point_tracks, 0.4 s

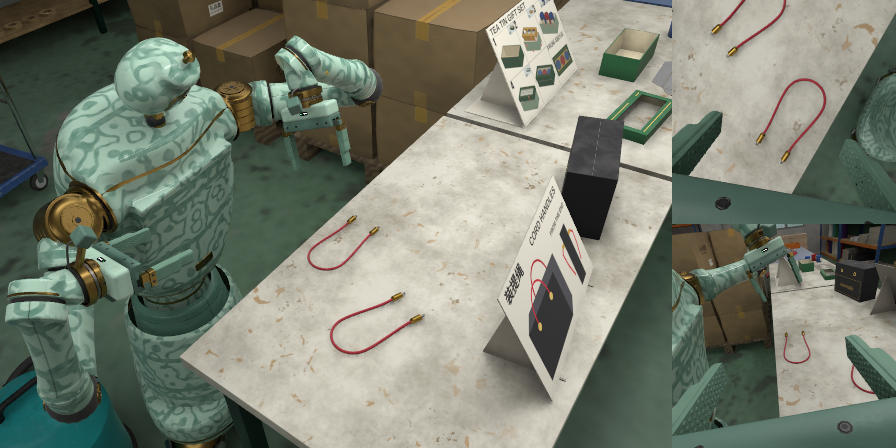R -284 37 949, 65 -36 67, 76 28 -59, 110. L -32 -130 1198, 21 93 31, -87 3 49, 110. Base. Camera 913, -7 -75 -65
0: (95.4, 276.1, 0.868)
1: (140.8, 233.9, 0.987)
2: (186.8, 257.9, 0.910)
10: (307.0, 103.7, 1.160)
11: (293.6, 163.2, 1.230)
12: (347.2, 158.1, 1.167)
base: (0.000, 0.000, 0.000)

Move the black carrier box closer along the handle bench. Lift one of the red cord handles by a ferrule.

0: (96.6, 275.3, 0.868)
1: (141.8, 233.3, 0.987)
2: (187.9, 257.2, 0.911)
10: (307.5, 103.3, 1.162)
11: (294.0, 162.8, 1.231)
12: (347.6, 157.7, 1.168)
base: (0.010, 0.065, -0.080)
